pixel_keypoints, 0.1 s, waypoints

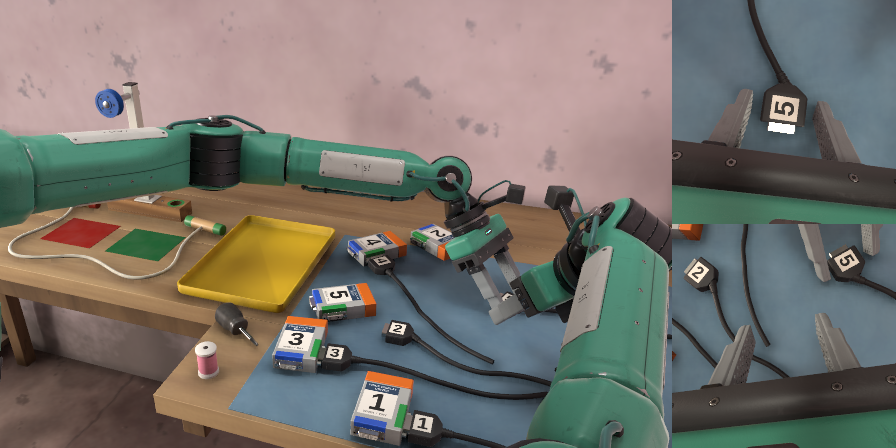R 243 112 785, -30 45 84, 87 -22 43, 57. L 272 114 925, 47 88 0, -66 35 -67, 57. Camera 544, 0 -89 -46

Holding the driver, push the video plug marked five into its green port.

R737571500 L634508501658624501681593501
